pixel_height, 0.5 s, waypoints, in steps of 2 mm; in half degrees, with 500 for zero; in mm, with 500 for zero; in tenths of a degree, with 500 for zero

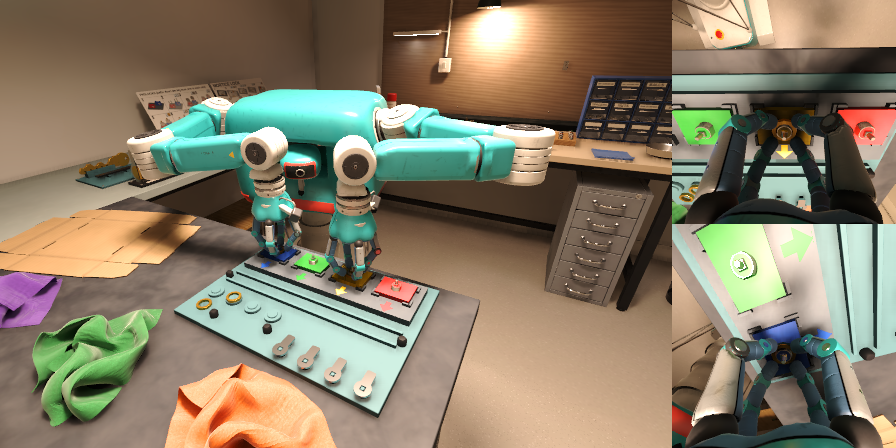R -134 375 635, 1 100 1, -100 1 10, 24, tips 0 -19 122, 19 0 122, 0 19 122, -19 0 122. L 22 375 544, -1 100 0, 97 1 24, 25, tips 0 20 122, 19 0 122, 0 -19 122, -19 0 122. Base. Camera 1221, -1 46 89, 100 3 0

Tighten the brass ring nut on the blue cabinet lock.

R277246422500488500510t500495501i505500501m500505501r495500501 L351268423500488500508t500503501i505500501m500496501r495500502 B499500500
